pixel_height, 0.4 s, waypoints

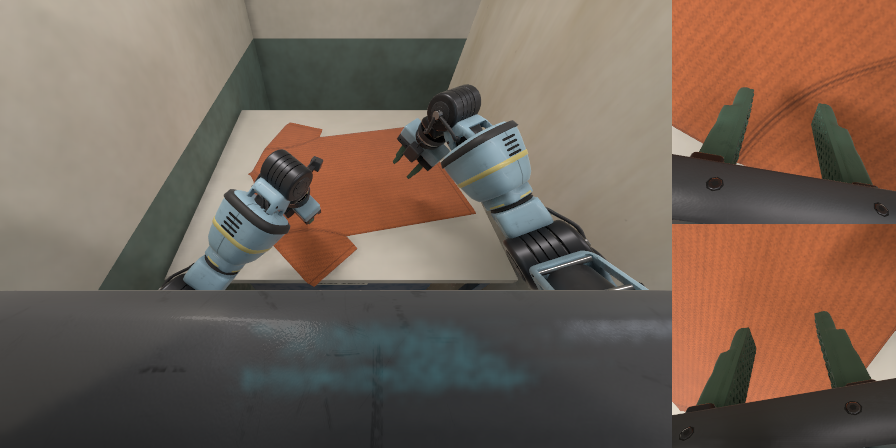R 190 424 498, -17 94 30, 64 34 -69, 47. L -90 483 383, 0 94 34, 69 24 -68, 46. Base. Head 0 54. Camera 714, 0 81 58, 100 0 0

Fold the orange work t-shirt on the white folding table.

R446187232480536495500 L318237210482500502500 B500500500 E500500
